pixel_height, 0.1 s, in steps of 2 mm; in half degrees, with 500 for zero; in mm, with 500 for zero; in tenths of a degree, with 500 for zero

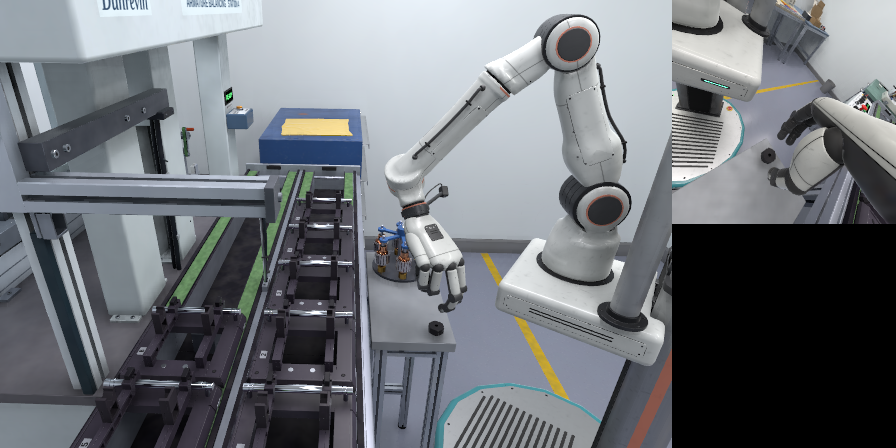R 245 609 863, 0 100 2, 46 2 -89, 57, tips 21 27 176, 33 106 178, 9 106 178, -14 57 93, -31 55 84. Base. Camera 1494, 0 44 90, 100 -1 0

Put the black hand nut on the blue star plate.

R438304432499498501501t500500500r500500500l500500500 B500500500
